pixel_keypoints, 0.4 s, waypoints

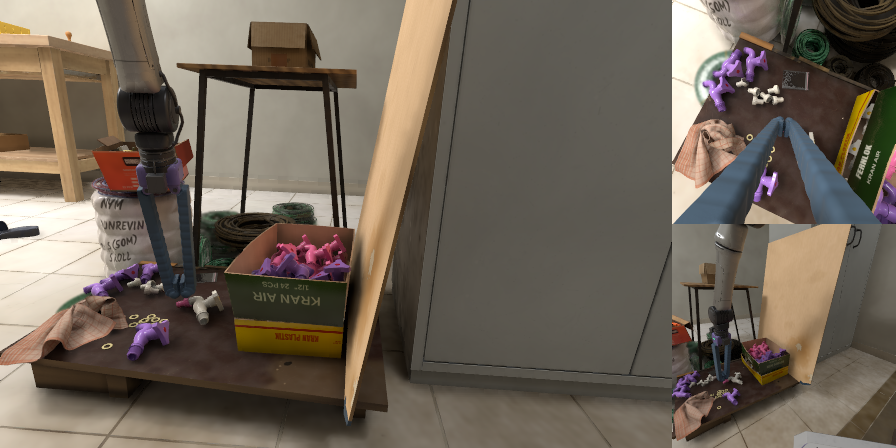R -370 147 871, -6 88 48, 98 -4 20, 0. Camera 560, 4 -96 -29

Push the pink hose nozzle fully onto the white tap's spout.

R336538476339604477347603477
